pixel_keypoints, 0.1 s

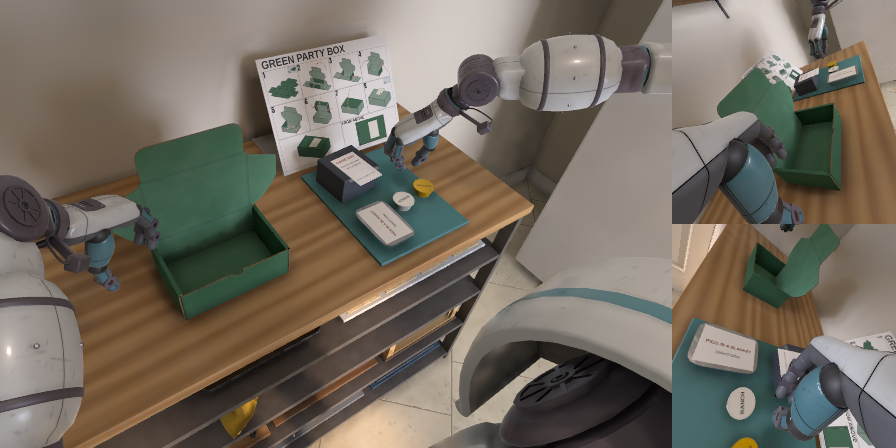R 179 -154 1104, -1 52 85, -100 8 -6, 14, tips 21 40 153, 30 75 155, 6 76 154. L -344 60 749, -6 64 77, -34 71 -62, 71, tips 21 -12 153, 30 -104 154, 5 -104 154. Base. Camera 1650, 9 -70 -71

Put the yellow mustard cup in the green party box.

R589353516593406512571405516t500489500i500512500m500511500 L271481500276586497312520502t500500500i500500500m500500500 B500500500
